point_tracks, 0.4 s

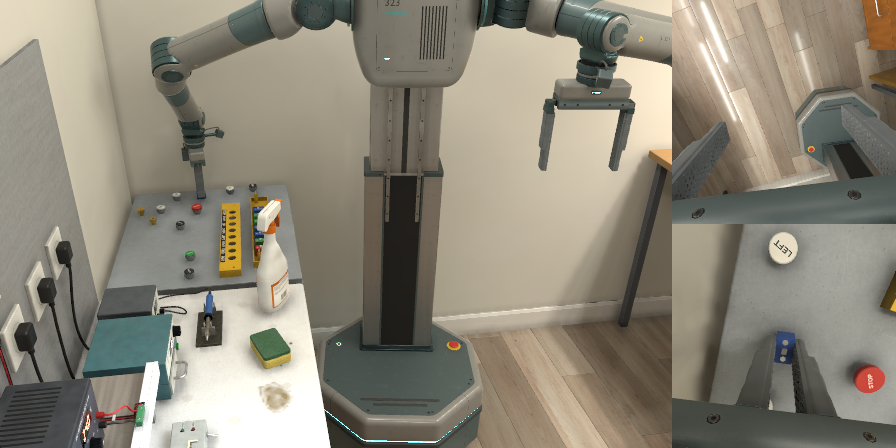R -453 -107 2142, 1 88 48, 27 46 -85, 19. L 483 -121 1272, 1 88 48, -100 -1 4, 128. Base. Camera 948, -1 -88 -48
0: (195.7, 157.8, 2.084)
1: (199.3, 188.6, 2.158)
2: (200.3, 193.4, 2.125)
10: (588.2, 104.0, 1.214)
11: (539.9, 162.1, 1.275)
12: (615.2, 162.5, 1.269)
base: (0.000, 0.000, 0.000)

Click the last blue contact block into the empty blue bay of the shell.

0: (204.6, 144.3, 2.045)
1: (208.2, 177.2, 2.111)
2: (208.6, 179.7, 2.094)
10: (588.2, 104.0, 1.214)
11: (539.8, 162.1, 1.274)
12: (615.1, 162.5, 1.269)
base: (0.000, 0.000, 0.001)
